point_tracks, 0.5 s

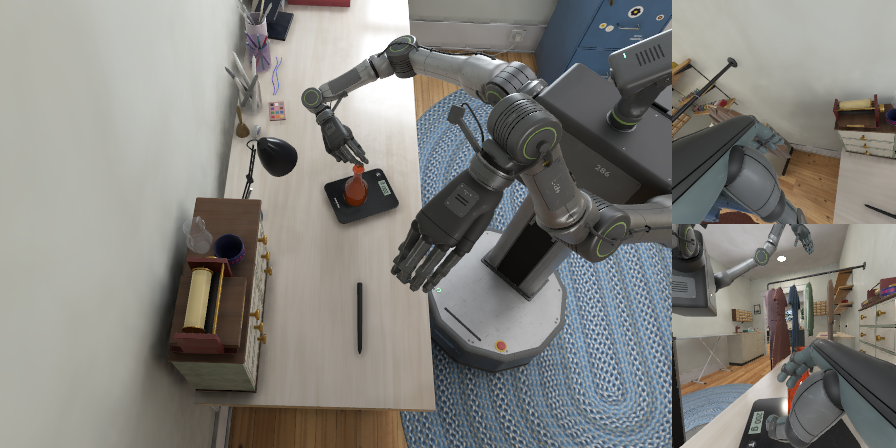R 85 -222 1765, 67 62 41, 0 56 -83, 50, tips 18 22 148, 28 90 150, 7 90 149, -12 48 79, -25 46 71. L 151 34 872, -3 49 87, 72 -59 36, 114, tips 18 13 147, 25 -124 148, 5 -124 149, -15 -125 145, -33 -123 122. Camera 1549, 3 -49 -87
0: (336.6, 130.8, 1.715)
1: (360.4, 151.1, 1.794)
2: (361.2, 160.7, 1.735)
3: (0.018, 0.022, 0.148)
4: (0.028, 0.090, 0.150)
5: (0.007, 0.090, 0.149)
6: (-0.012, 0.048, 0.079)
7: (-0.025, 0.046, 0.071)
10: (442.7, 205.8, 0.767)
11: (453.9, 219.5, 0.896)
12: (399.8, 269.4, 0.848)
13: (0.018, 0.013, 0.147)
14: (0.025, -0.124, 0.148)
15: (0.005, -0.124, 0.149)
16: (-0.015, -0.125, 0.145)
17: (-0.033, -0.123, 0.122)

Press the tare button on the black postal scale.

0: (357.2, 130.2, 1.715)
1: (369.7, 154.4, 1.812)
2: (378.4, 161.4, 1.753)
3: (0.018, 0.021, 0.148)
10: (442.8, 205.8, 0.767)
11: (453.8, 219.6, 0.896)
12: (399.7, 269.4, 0.848)
